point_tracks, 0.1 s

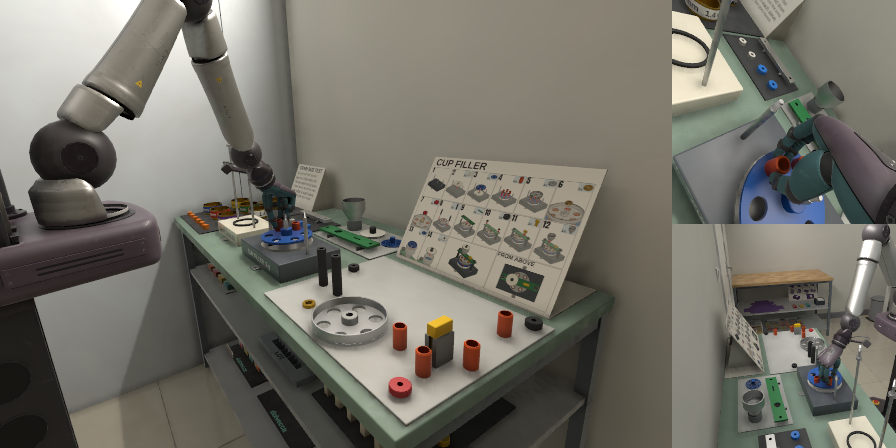R -165 -6 1062, 7 96 27, 49 -27 83, 16, tips 15 28 124, 24 60 125, 7 59 126, -10 43 56, -22 42 51. Base. Camera 382, -5 -96 -28
0: (273.3, 179.9, 1.030)
1: (274.1, 222.7, 1.047)
2: (281.8, 219.3, 1.077)
3: (0.015, 0.028, 0.124)
4: (0.024, 0.060, 0.125)
5: (0.007, 0.059, 0.126)
6: (-0.010, 0.043, 0.056)
7: (-0.022, 0.042, 0.051)
base: (0.000, 0.000, 0.000)

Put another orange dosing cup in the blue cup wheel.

0: (273.7, 183.4, 1.032)
1: (276.1, 225.3, 1.056)
2: (280.7, 223.2, 1.074)
3: (0.017, 0.041, 0.121)
4: (0.023, 0.053, 0.123)
5: (0.006, 0.053, 0.123)
6: (-0.011, 0.043, 0.056)
7: (-0.021, 0.041, 0.051)
